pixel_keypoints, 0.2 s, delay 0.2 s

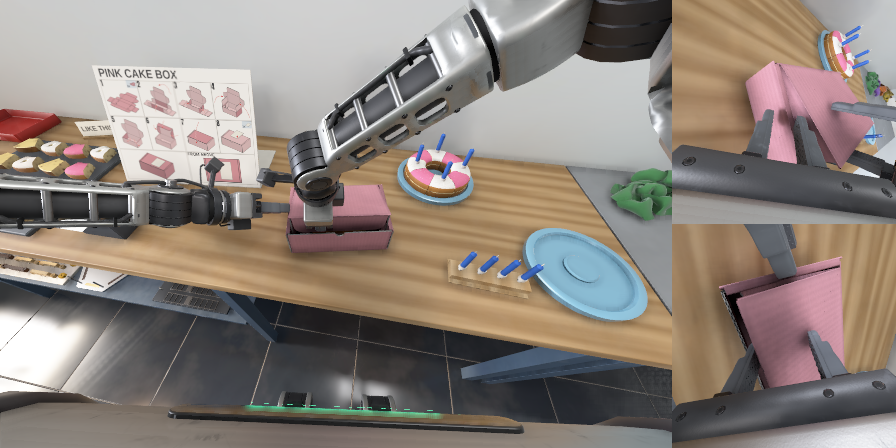R -33 -26 496, -2 26 96, -4 -96 26, 58. L -129 -36 526, 70 -3 72, 72 -2 -70, 26. Base. Head 2 52. Camera 477, 0 -62 -79

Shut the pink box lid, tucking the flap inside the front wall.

R481441527484508502483464517 L369452430434460454422459452 B500500500
